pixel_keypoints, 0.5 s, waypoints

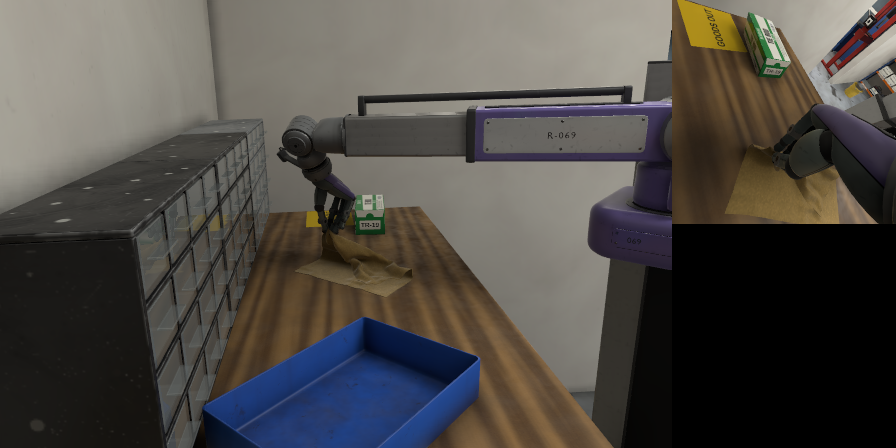R -17 5 1190, -12 97 22, 79 -4 61, 0, tips 16 40 123, 22 53 120, 4 49 124, -12 48 120, -28 50 106. Camera 423, -3 -96 -28

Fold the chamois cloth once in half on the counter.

R498442515477513492483517494t502518492i499492497m500493497r500501500l500500500
